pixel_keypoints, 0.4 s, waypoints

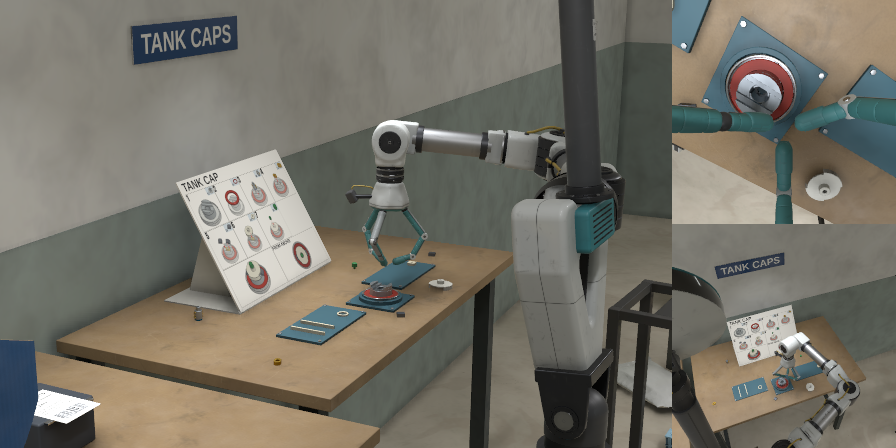R 111 107 2275, -2 98 21, 43 -19 89, 21, tips 0 -17 167, 15 9 167, -14 8 167. Base. Camera 731, 0 -97 -25

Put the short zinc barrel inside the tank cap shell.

R551491500t500500500i500500500m500500500 B501500500
